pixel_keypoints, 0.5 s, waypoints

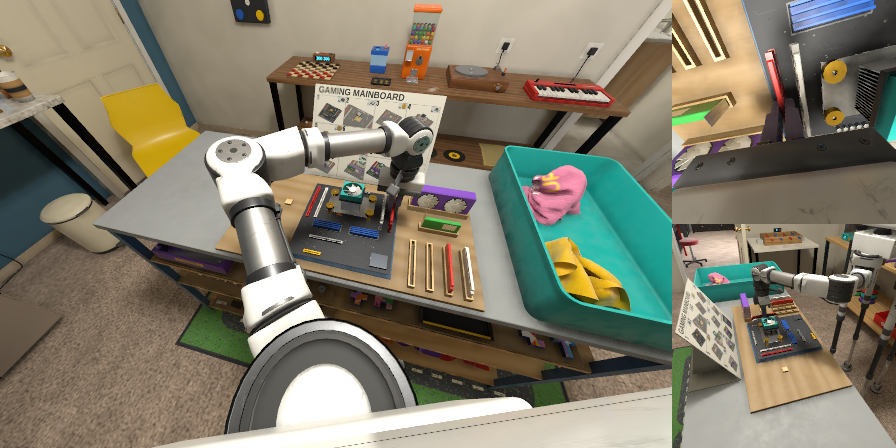R 169 -48 661, 0 64 77, -97 -19 16, 6. Base. Camera 1368, 0 -63 -77

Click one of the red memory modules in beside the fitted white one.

R564431518558479516552478514 B500500500
